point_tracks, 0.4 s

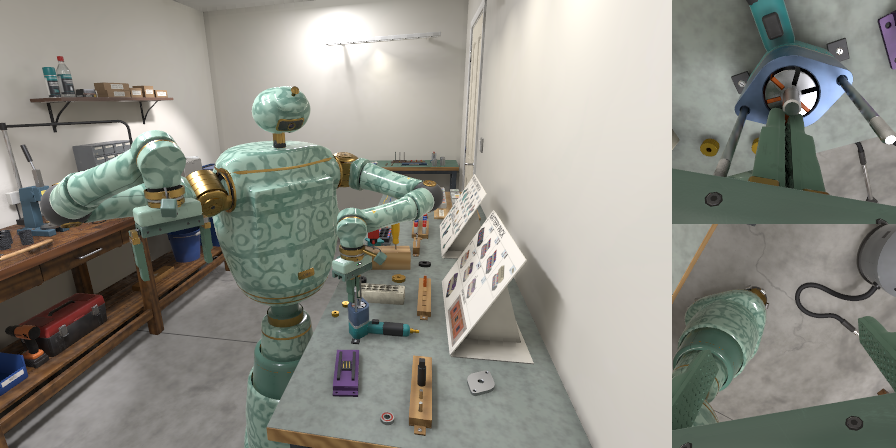R -307 79 765, 4 95 30, -78 22 -59, 110. L 47 202 1088, 3 95 30, -70 23 -67, 2. Base. Camera 613, -4 -95 -29
0: (166.2, 203.6, 0.729)
1: (209.0, 254.6, 0.803)
2: (140.9, 273.3, 0.727)
10: (351.4, 255.8, 1.052)
11: (349.5, 297.6, 1.081)
12: (354.9, 294.8, 1.095)
base: (0.000, 0.000, 0.000)

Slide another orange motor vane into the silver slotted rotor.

0: (166.2, 203.6, 0.729)
1: (209.1, 254.6, 0.803)
2: (141.0, 273.3, 0.727)
10: (351.4, 256.6, 1.053)
11: (348.1, 299.2, 1.077)
12: (356.4, 294.8, 1.100)
